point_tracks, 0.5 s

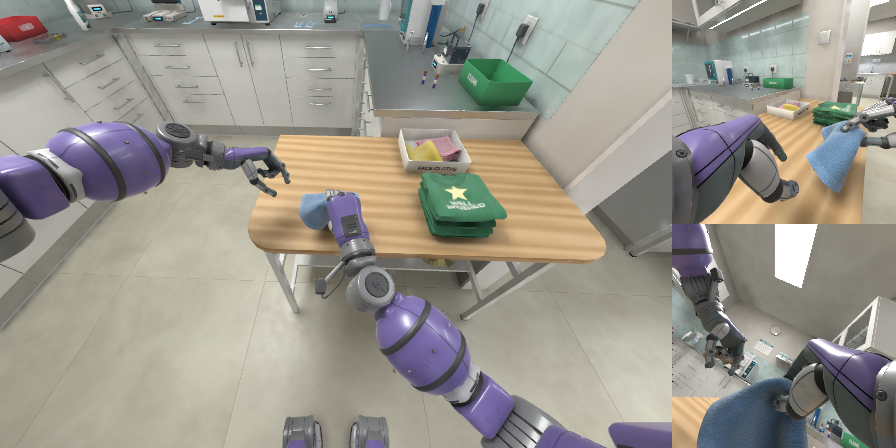R -13 -52 514, -22 -39 89, -12 -90 -42, 2, tips 15 35 123, 16 59 125, 6 45 63, -10 43 56. L -144 -98 568, 54 69 48, -63 71 -31, 19, tips 16 -23 124, 15 -70 126, 6 -44 74, -10 -40 66. Base. Head 0 52. Camera 1310, 0 -62 -78
0: (342.8, 219.9, 0.407)
1: (330.1, 204.6, 0.519)
2: (328.9, 195.8, 0.510)
3: (0.015, 0.035, 0.123)
4: (0.016, 0.059, 0.125)
5: (0.006, 0.045, 0.063)
6: (-0.010, 0.043, 0.056)
10: (243.2, 143.7, 0.510)
11: (272.7, 189.5, 0.562)
12: (283.6, 179.3, 0.574)
13: (0.016, -0.023, 0.124)
14: (0.015, -0.070, 0.126)
15: (0.006, -0.044, 0.074)
16: (-0.010, -0.040, 0.066)
base: (0.000, 0.000, 0.000)
head: (-0.002, 0.902)

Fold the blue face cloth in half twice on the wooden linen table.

0: (343.5, 194.8, 0.386)
1: (330.8, 188.5, 0.500)
2: (329.5, 179.6, 0.493)
3: (0.016, 0.049, 0.119)
4: (0.019, 0.044, 0.119)
5: (0.006, 0.044, 0.064)
6: (-0.010, 0.042, 0.056)
10: (234.1, 151.1, 0.512)
11: (271.1, 192.2, 0.550)
12: (279.7, 181.5, 0.567)
13: (0.015, -0.024, 0.124)
15: (0.005, -0.044, 0.074)
16: (-0.009, -0.041, 0.066)
